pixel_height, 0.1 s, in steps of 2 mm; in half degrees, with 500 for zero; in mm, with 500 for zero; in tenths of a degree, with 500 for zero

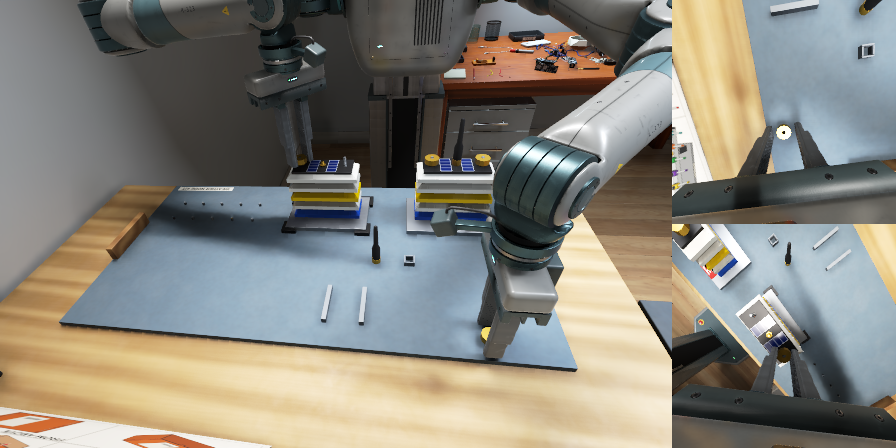R -100 328 600, 0 100 0, -81 0 -58, 23. L 181 457 277, 0 100 0, 15 0 99, 40. Base. Camera 1344, -6 64 76, 100 9 0

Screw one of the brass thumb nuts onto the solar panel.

R299156508500576500492 L490332444 B500500500
